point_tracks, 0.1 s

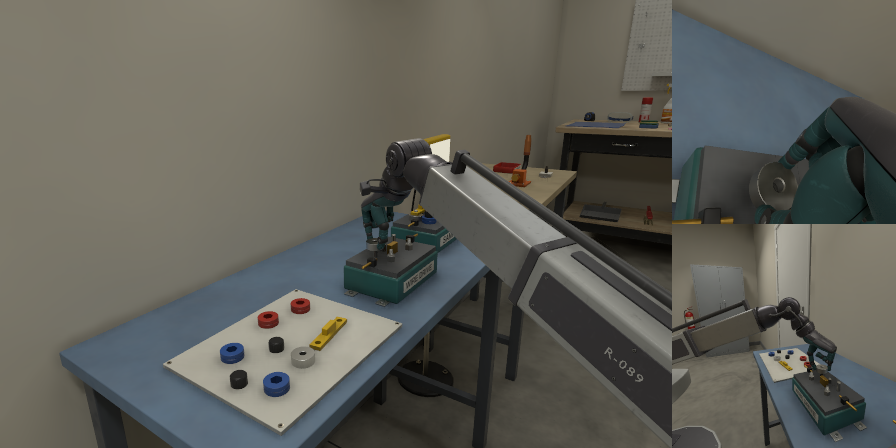R 87 37 1012, 3 95 31, -39 -27 88, 14, tips 15 21 122, 15 69 123, 7 32 70, -8 28 64, -17 31 56. Base. Camera 1255, -2 -95 -31
0: (373.6, 187.2, 0.975)
1: (377.3, 241.9, 0.997)
2: (370.1, 237.2, 1.027)
3: (0.015, 0.021, 0.122)
4: (0.015, 0.069, 0.123)
5: (0.007, 0.032, 0.070)
6: (-0.008, 0.028, 0.064)
7: (-0.017, 0.031, 0.056)
base: (0.000, 0.000, 0.000)

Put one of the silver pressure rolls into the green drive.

0: (374.0, 189.5, 0.977)
1: (376.1, 243.1, 1.005)
2: (371.9, 240.3, 1.022)
3: (0.017, 0.046, 0.114)
4: (0.019, 0.045, 0.117)
6: (-0.008, 0.028, 0.063)
7: (-0.017, 0.031, 0.057)
